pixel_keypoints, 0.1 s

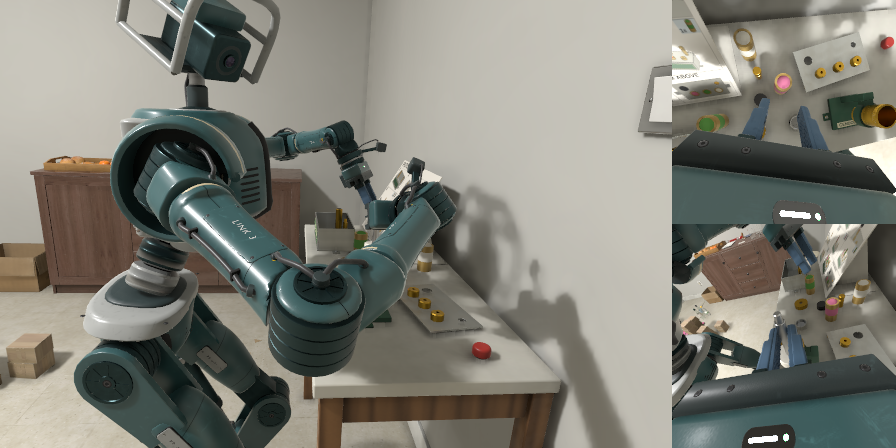R 84 -4 813, -28 11 95, 96 2 28, 12. L 99 -45 1070, 43 90 9, -29 23 -93, 40. Base. Camera 1208, 4 -96 -26

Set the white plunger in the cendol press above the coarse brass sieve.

R564494506532501507545500505 L517412500 B500500500
